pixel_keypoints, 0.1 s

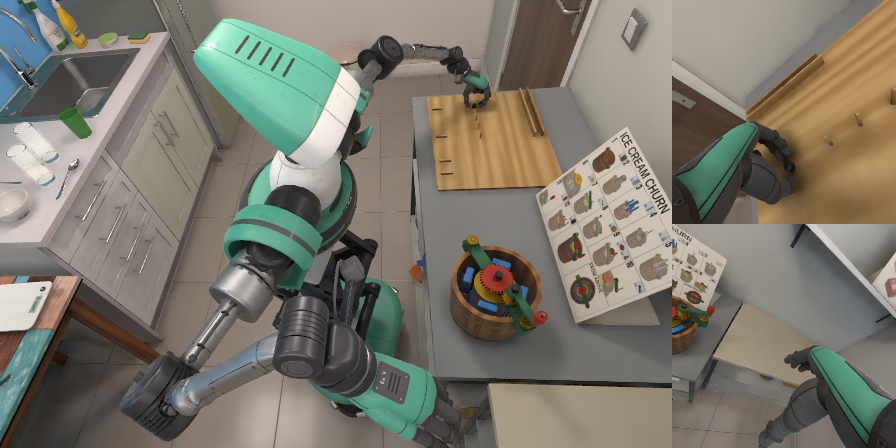R 93 237 529, 13 59 80, 94 19 -29, 96, tips 15 -12 123, 21 106 124, 4 106 125, -13 107 122, -28 104 102. L 524 -454 1485, 14 59 80, -99 3 15, 30, tips 14 -24 125, 24 -69 126, 6 -69 125, -10 -40 66, -21 -39 60. Base. Camera 1004, -13 -59 -80

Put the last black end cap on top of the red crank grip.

R569722500t500500500 L641277500631320500641319501t501498500i500502500m500501500r500500500l500500500 B500500500
